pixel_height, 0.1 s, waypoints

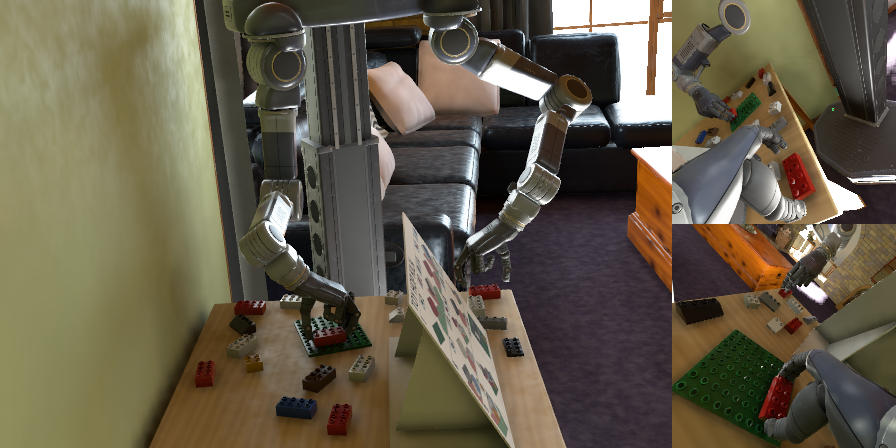R -70 744 1532, 0 100 1, 98 -1 21, 57, tips 15 7 124, 24 80 125, 6 80 125, -10 43 56, -22 42 51. L 266 732 1714, 0 100 0, 100 0 3, 76, tips 15 -1 124, 24 -92 125, 6 -93 125, -10 -40 66, -22 -39 59. Base. Camera 777, -2 32 95, 100 8 0

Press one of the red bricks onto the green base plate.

R328332029500500500486t502536493i498482497m500482496r500500500l501499501 L483277046500500500499t500500500m500500500r500500500l501500500 B500500500
